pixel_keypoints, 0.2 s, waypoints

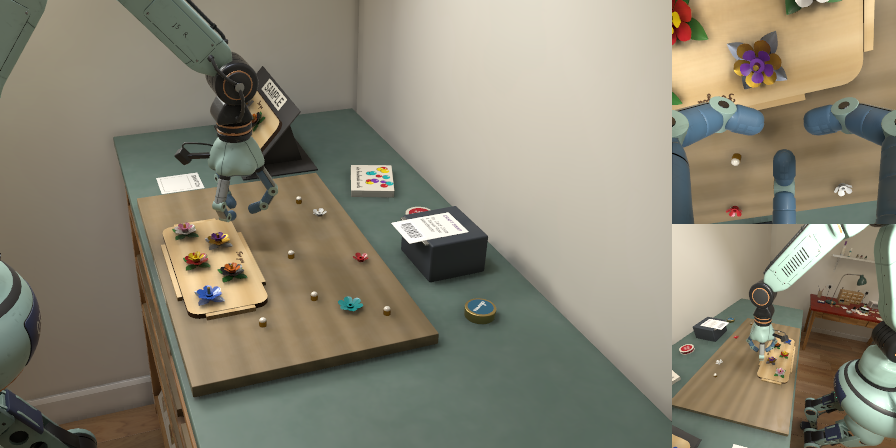R -174 -20 1419, -1 87 49, 41 -45 80, 33, tips 0 -25 132, 21 12 132, -21 12 132. Base. Camera 761, 1 -87 -49

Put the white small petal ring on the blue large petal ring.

R424382519418482517434462519t500500500i500500500m501500500 B500500500
